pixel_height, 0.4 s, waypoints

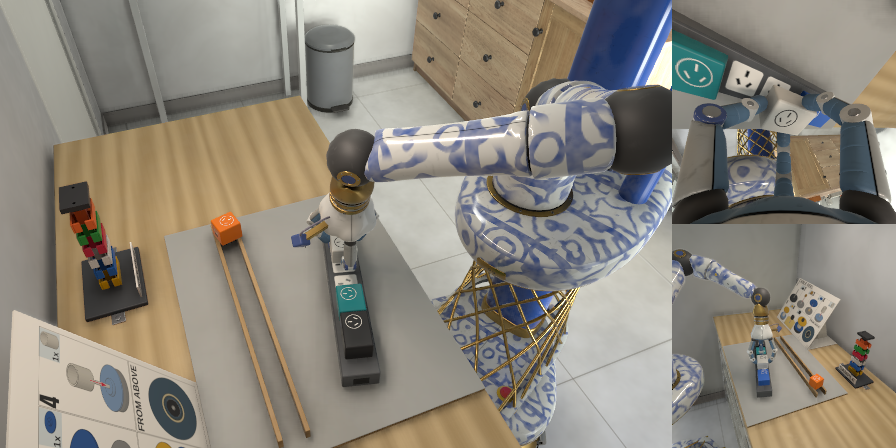R 16 672 621, -4 96 28, -12 -28 95, 45, tips 0 -29 145, 28 16 146, -27 15 146. Base. Camera 768, 0 71 71, 100 0 0

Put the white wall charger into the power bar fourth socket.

R343247084500500500485t500506498i487496496m513496496 B500500500
